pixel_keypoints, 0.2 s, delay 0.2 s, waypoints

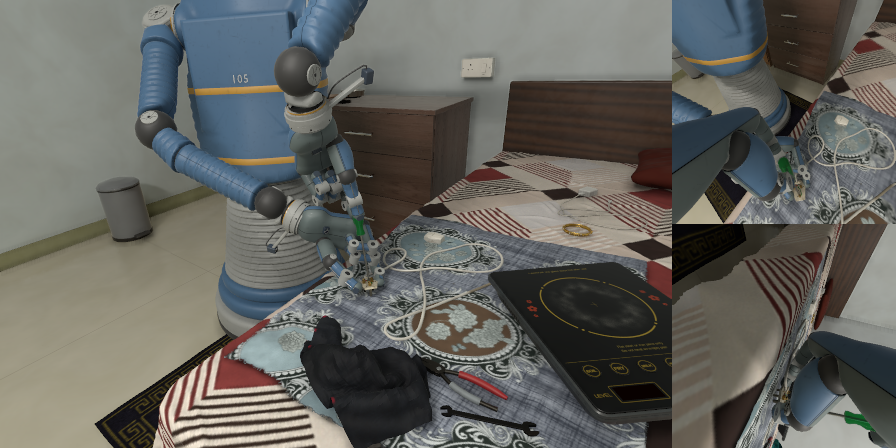R 72 132 896, 43 68 -60, 88 -15 46, 20, tips 26 42 198, 28 105 200, 11 72 101, -19 69 90. L 38 -33 852, 43 89 14, 26 3 -97, 5, tips 27 -53 198, 29 -95 200, 11 -72 101, -19 -69 90. Camera 518, -6 -91 -41

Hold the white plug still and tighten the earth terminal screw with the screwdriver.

R507528500525585504534581496t501510498i501490498m500500500r500499500 L494401499519475504516474497t501488496i502513497m500500500r500501501
